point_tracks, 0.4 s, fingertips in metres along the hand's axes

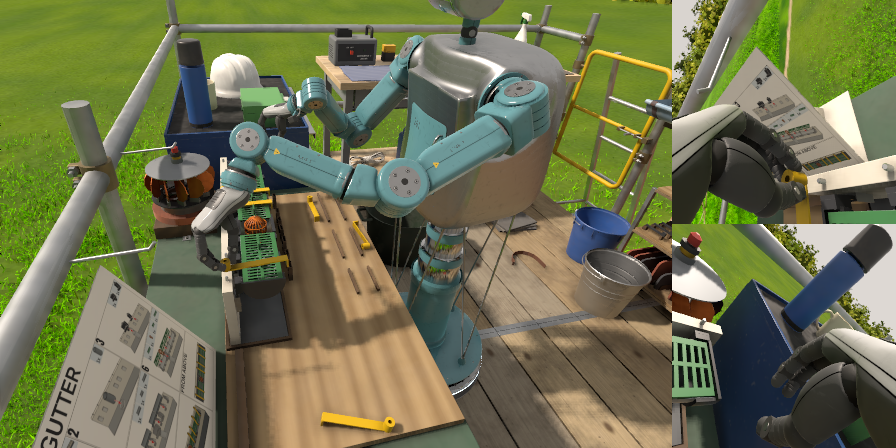R -203 -265 1221, -26 71 66, -82 -52 24, 33, tips 15 23 124, 24 71 126, 6 70 125. L -209 69 738, 15 91 38, 72 -37 59, 9, tips 15 -34 124, 24 -57 125, 7 -58 125. Base. Camera 1456, 4 -82 -57
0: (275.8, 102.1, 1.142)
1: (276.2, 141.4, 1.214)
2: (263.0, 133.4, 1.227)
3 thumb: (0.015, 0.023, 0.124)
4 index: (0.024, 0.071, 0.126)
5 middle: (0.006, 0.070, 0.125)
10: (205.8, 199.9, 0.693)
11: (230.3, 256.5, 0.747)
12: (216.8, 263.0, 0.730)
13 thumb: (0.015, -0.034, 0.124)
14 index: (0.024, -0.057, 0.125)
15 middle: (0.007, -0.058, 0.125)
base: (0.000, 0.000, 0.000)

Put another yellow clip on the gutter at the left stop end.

0: (275.6, 102.0, 1.143)
1: (276.0, 141.3, 1.215)
2: (262.9, 133.3, 1.228)
3 thumb: (0.016, 0.023, 0.124)
4 index: (0.024, 0.071, 0.125)
10: (205.8, 199.1, 0.694)
11: (228.2, 256.7, 0.745)
12: (218.8, 261.2, 0.734)
13 thumb: (0.015, -0.049, 0.119)
14 index: (0.022, -0.050, 0.123)
15 middle: (0.006, -0.052, 0.122)
